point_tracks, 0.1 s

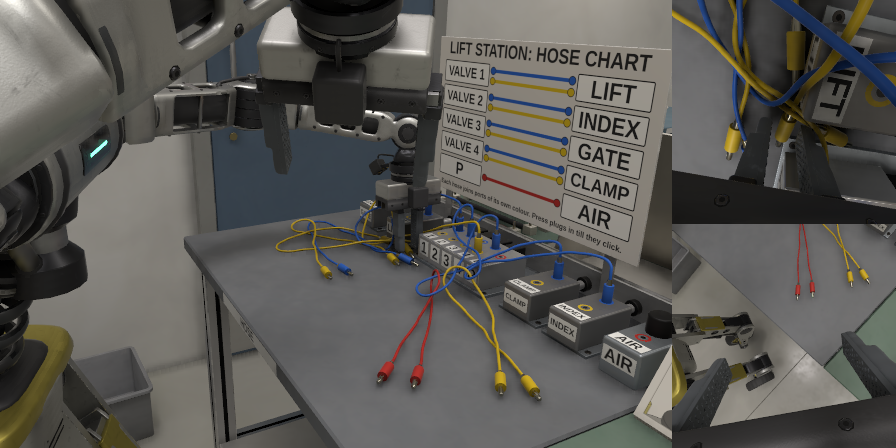R 12 -50 483, 4 63 77, 99 10 -13, 100. L 134 35 1128, 2 96 28, 91 -14 39, 23. Base. Camera 431, 0 -94 -33
0: (346.3, 28.3, 0.390)
1: (276.3, 154.2, 0.490)
2: (425.3, 167.6, 0.475)
10: (407.3, 178.7, 1.094)
11: (416.6, 240.1, 1.136)
12: (396.6, 243.6, 1.119)
base: (0.000, 0.000, 0.000)

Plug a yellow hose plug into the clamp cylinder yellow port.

0: (346.2, 28.2, 0.390)
1: (276.3, 154.1, 0.490)
2: (425.2, 167.5, 0.475)
10: (407.3, 178.8, 1.094)
11: (411.3, 241.0, 1.132)
12: (402.0, 242.7, 1.124)
